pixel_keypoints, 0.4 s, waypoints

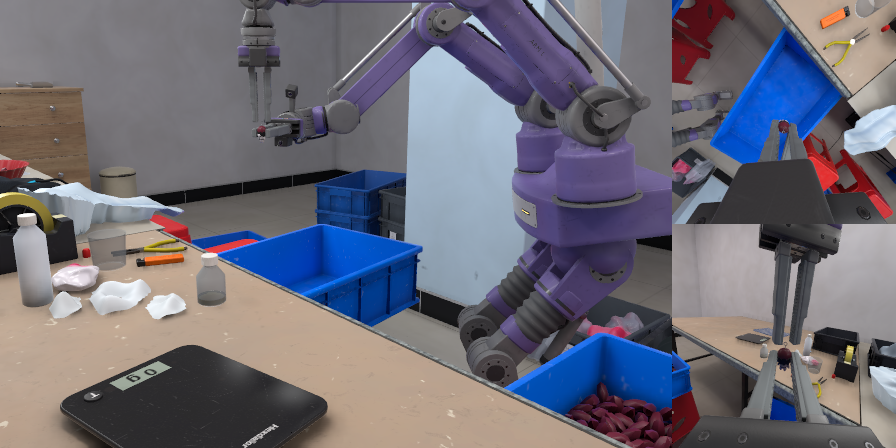R -152 -190 1222, -28 24 -93, -96 -9 27, 19. L -153 -222 1208, 0 97 26, -100 1 -3, 13. Camera 333, 0 -97 -25

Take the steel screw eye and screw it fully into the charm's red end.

R447355500432362501420362499 L423250500418340492432339508
